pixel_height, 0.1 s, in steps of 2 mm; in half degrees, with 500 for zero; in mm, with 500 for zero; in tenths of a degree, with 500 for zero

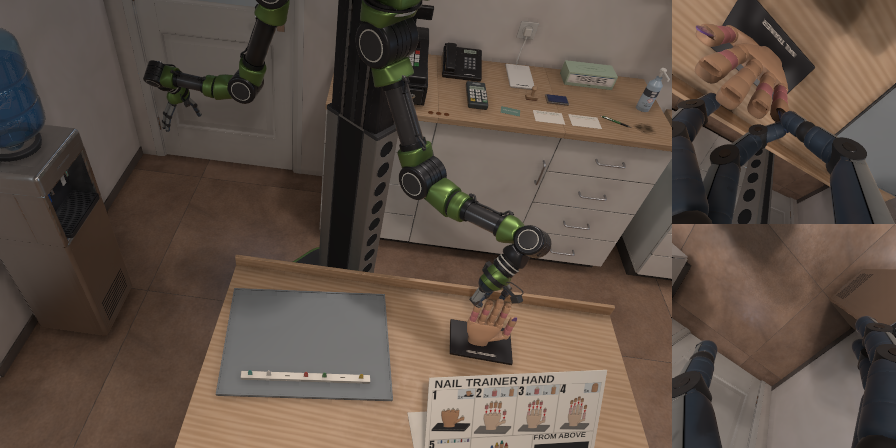R -529 1213 1739, 0 100 0, -72 0 -69, 126, tips 0 -75 146, 12 74 147, -12 74 147. L 462 1125 840, -4 100 6, -87 -1 -49, 24, tips 0 6 144, 12 -66 147, -12 -4 144. Base. Camera 2182, 4 71 70, 100 -6 0

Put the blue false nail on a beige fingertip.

R182119485500500500500 L481302528499500504485t500498498i500500500m500504498 B500500500
